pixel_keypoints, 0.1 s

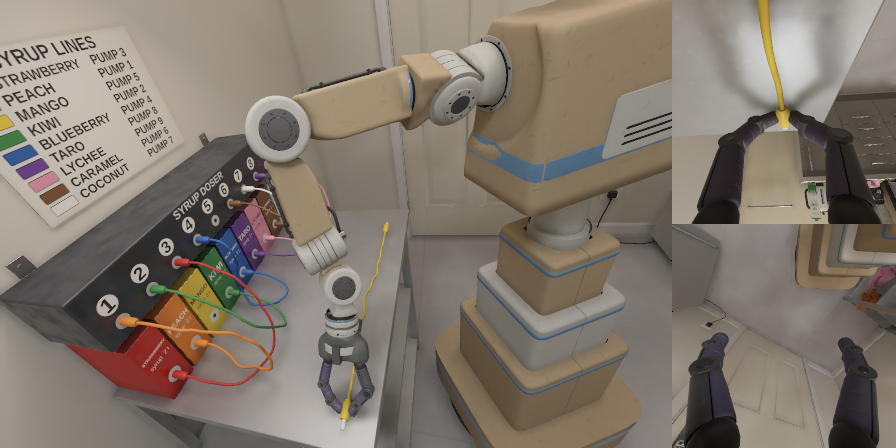R 750 -425 870, 22 79 57, -94 32 -8, 126, tips 0 -74 146, 0 74 147. L 18 335 567, 5 99 12, 93 -1 -36, 9, tips 0 12 145, 0 -13 146. Base. Camera 609, -22 -79 -57

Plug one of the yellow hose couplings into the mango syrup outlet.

R776200500786263500741285500 L506676495513771498504767492t500485493i500523489 B500500500
